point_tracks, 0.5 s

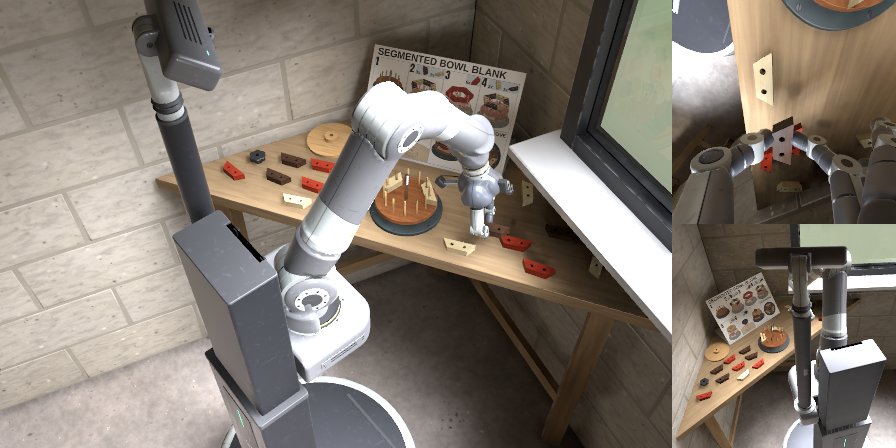R 368 -1 1667, 28 67 69, 38 -73 57, 21, tips 0 -25 175, 30 114 166, 0 19 177, -30 114 166. Base. Camera 1355, -6 -66 -75
0: (478.7, 187.7, 1.585)
1: (483.1, 228.6, 1.656)
2: (487.3, 216.4, 1.679)
3: (0.000, -0.025, 0.175)
4: (0.030, 0.114, 0.166)
5: (0.000, 0.019, 0.177)
6: (-0.030, 0.114, 0.166)
base: (0.000, 0.000, 0.000)

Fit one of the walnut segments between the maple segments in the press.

0: (436.5, 147.8, 1.630)
1: (443.3, 187.3, 1.705)
2: (446.2, 180.1, 1.720)
3: (0.000, 0.001, 0.164)
4: (0.030, 0.100, 0.175)
5: (0.000, -0.021, 0.155)
6: (-0.030, 0.098, 0.175)
